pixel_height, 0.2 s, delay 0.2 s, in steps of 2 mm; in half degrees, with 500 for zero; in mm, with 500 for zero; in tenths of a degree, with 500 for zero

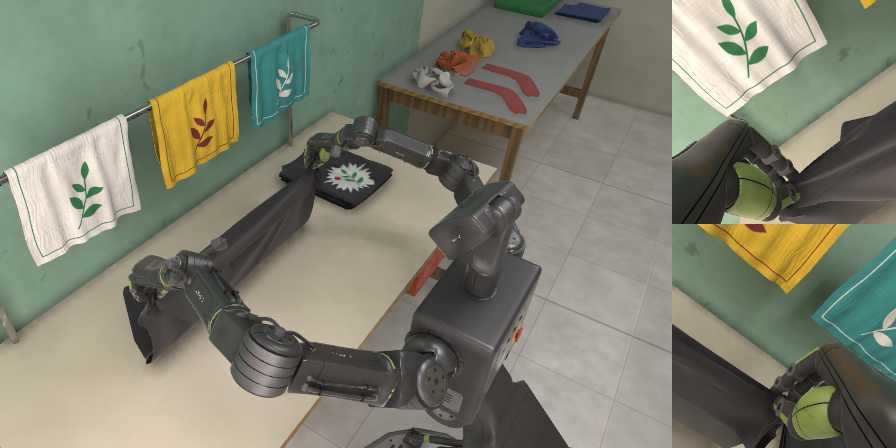R -36 910 1376, -21 97 14, -82 -26 52, 0, tips 16 49 121, 25 59 127, 3 56 126, -12 48 122, -28 50 109. L -367 907 861, -22 97 14, 80 26 -53, 1, tips 16 -36 125, 22 -52 126, 3 -52 125, -13 -48 122, -27 -49 109. Base. Camera 1968, 2 63 77, 100 -3 0

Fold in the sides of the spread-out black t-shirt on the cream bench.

R313165529t503525485i494474489m501487493r500500500l500500500 L155290531500500500499t504459478i496523488m501511494r500500500l500500500 B500500500
